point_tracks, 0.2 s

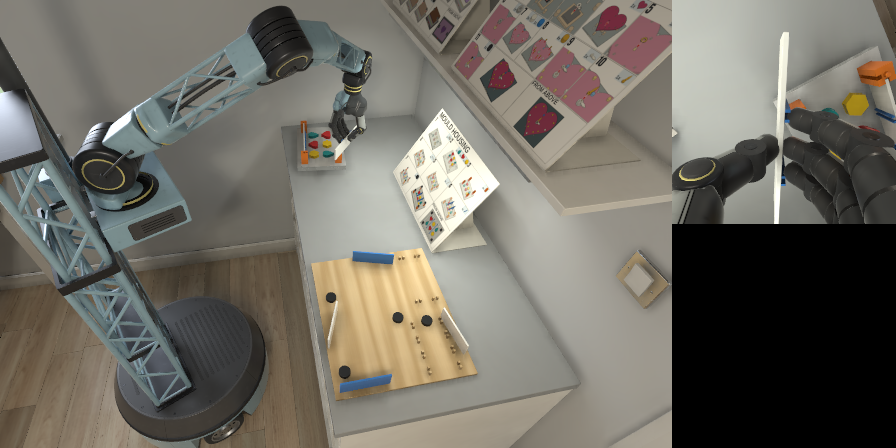R 40 -332 1468, -9 68 73, -89 -38 25, 0, tips 0 -16 175, 30 12 178, 0 7 177, -30 12 178. Camera 966, 1 -70 -71
0: (349.6, 104.8, 1.380)
1: (348.3, 134.6, 1.465)
2: (343.5, 132.8, 1.470)
3: (0.000, -0.016, 0.175)
4: (0.030, 0.012, 0.178)
5: (0.000, 0.007, 0.177)
6: (-0.030, 0.012, 0.178)

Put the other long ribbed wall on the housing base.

0: (343.5, 96.1, 1.426)
1: (342.8, 125.4, 1.512)
2: (337.7, 124.4, 1.513)
3: (0.000, 0.001, 0.168)
4: (0.030, 0.000, 0.173)
5: (0.000, 0.002, 0.175)
6: (-0.030, 0.000, 0.173)
